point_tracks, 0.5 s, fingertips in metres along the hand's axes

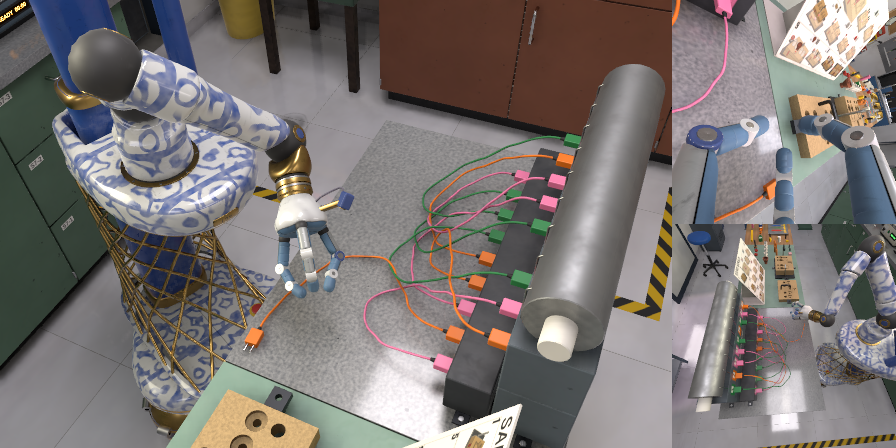R -35 98 1055, 21 95 -24, -86 6 -52, 34, tips 0 -25 146, 22 13 146, -22 13 146. Base. Camera 1754, -6 -68 -73
0: (298.4, 213.5, 1.084)
1: (327.6, 282.6, 1.069)
2: (297.9, 286.1, 1.041)
3 thumb: (0.000, -0.025, 0.146)
4 index: (0.022, 0.013, 0.146)
5 middle: (-0.022, 0.013, 0.146)
base: (0.000, 0.000, 0.000)

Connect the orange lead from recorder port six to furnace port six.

0: (276.1, 216.9, 1.130)
1: (279.0, 288.9, 1.126)
2: (248.0, 283.7, 1.110)
3 thumb: (0.000, -0.025, 0.147)
5 middle: (-0.021, 0.013, 0.146)
